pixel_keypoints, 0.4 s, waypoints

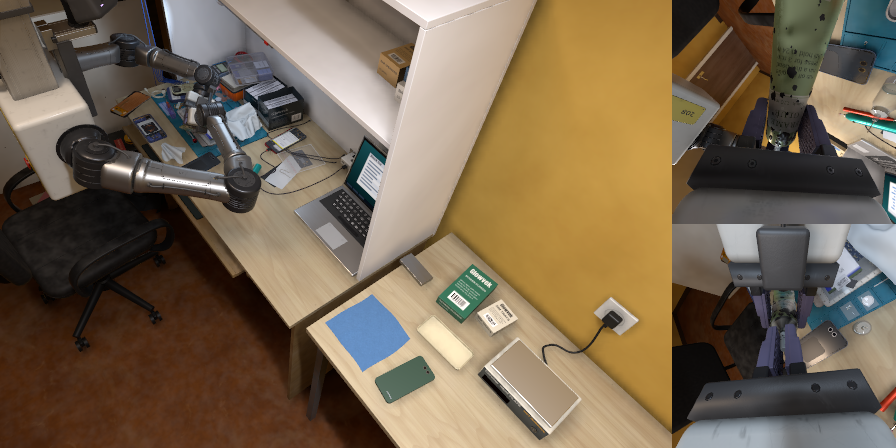R -484 -352 1665, -51 -3 86, 86 8 51, 8. L -513 -359 1716, -30 95 -1, 83 26 49, 40. Base. Camera 1316, 10 -62 -78

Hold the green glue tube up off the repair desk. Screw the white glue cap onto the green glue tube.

R370339502359347503364349500 L367302499364353498350346501
